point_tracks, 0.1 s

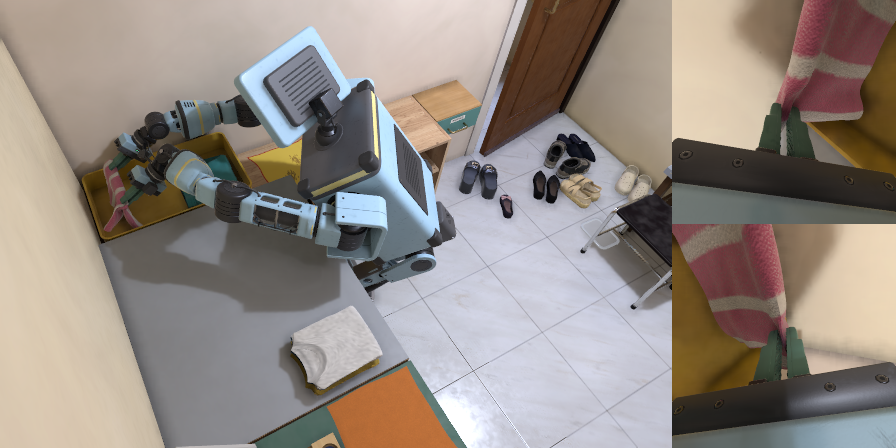R -744 -191 1748, -75 63 19, -46 -29 -84, 8. L -668 -75 1659, -75 63 18, 45 30 84, 8. Base. Camera 1754, 4 -60 -80
0: (137.7, 142.4, 1.725)
1: (116.9, 167.8, 1.760)
2: (110.1, 164.6, 1.736)
10: (151.5, 175.1, 1.638)
11: (128.9, 201.0, 1.671)
12: (121.9, 198.0, 1.647)
base: (0.000, 0.000, 0.000)

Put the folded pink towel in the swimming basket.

0: (138.2, 147.0, 1.740)
1: (115.2, 171.1, 1.767)
2: (109.7, 168.1, 1.747)
10: (151.8, 179.7, 1.653)
11: (127.2, 204.5, 1.679)
12: (121.2, 201.5, 1.657)
